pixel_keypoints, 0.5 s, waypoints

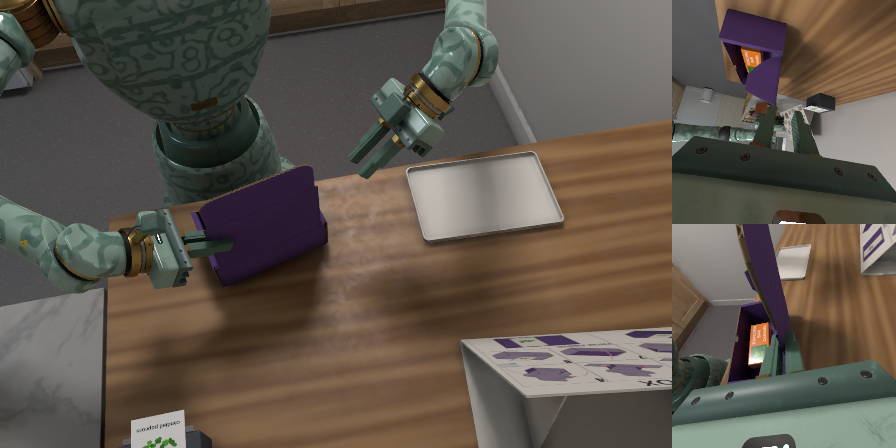R -178 27 836, 78 -9 62, 46 75 -47, 6. L 40 -93 813, -66 65 38, 44 74 -51, 23. Base. Camera 876, -2 -51 -86

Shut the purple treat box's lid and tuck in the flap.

R310538500383516498388532501 L510356427466467434457443435 B500500500
